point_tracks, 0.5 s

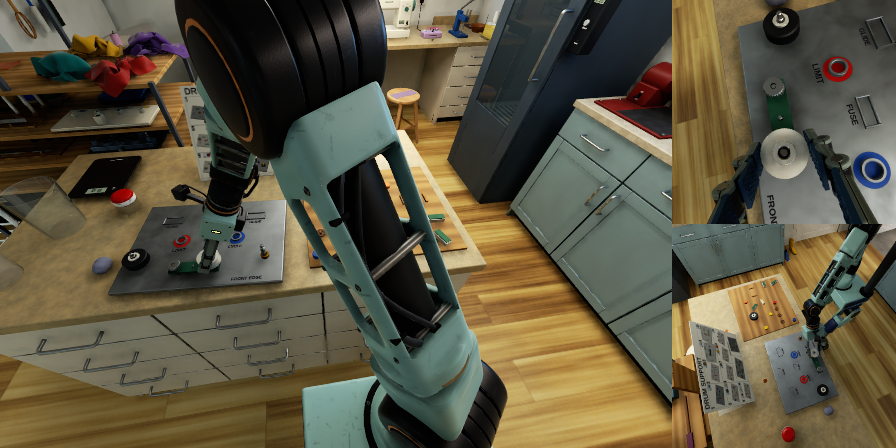R -310 77 652, -46 63 62, -13 -74 66, 50. Base. Camera 611, 0 -67 -74
0: (216.0, 223.2, 0.578)
1: (203.7, 267.0, 0.629)
2: (209.1, 243.2, 0.676)
base: (0.000, 0.000, 0.000)

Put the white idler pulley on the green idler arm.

0: (217.9, 227.1, 0.587)
1: (205.8, 268.9, 0.640)
2: (210.6, 247.2, 0.683)
